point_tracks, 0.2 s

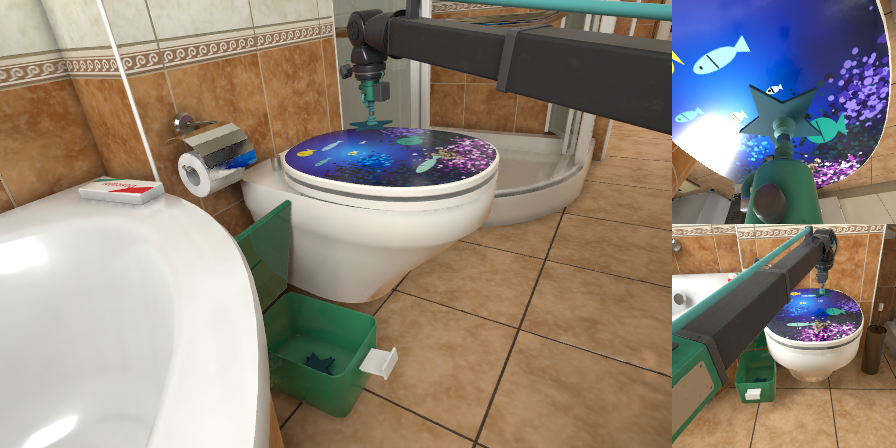R 81 -225 905, 9 88 47, 69 -40 61, 0. Camera 735, -9 -88 -47
0: (368.3, 66.1, 0.848)
1: (368.4, 123.9, 0.898)
2: (374.0, 121.7, 0.911)

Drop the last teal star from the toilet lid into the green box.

0: (356.9, 62.0, 0.801)
1: (357.6, 123.3, 0.851)
2: (363.7, 121.0, 0.863)
